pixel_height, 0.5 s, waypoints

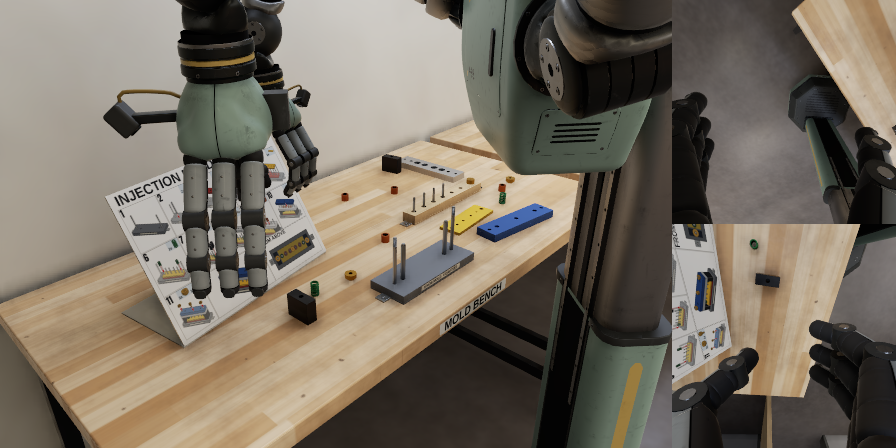R -104 352 869, 8 100 -5, 85 -10 -52, 46, tips 0 -33 145, 23 31 147, 0 31 147, -23 31 147. L -97 243 469, 0 100 0, -2 0 100, 126, tips 0 76 145, 23 -74 147, 0 -74 147, -23 -74 147. Base. Camera 655, -2 45 89, 100 4 0

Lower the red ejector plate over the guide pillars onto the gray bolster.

R305171244502509502499t500500500i500501500m500500500r500501500 L241233413 B500500500
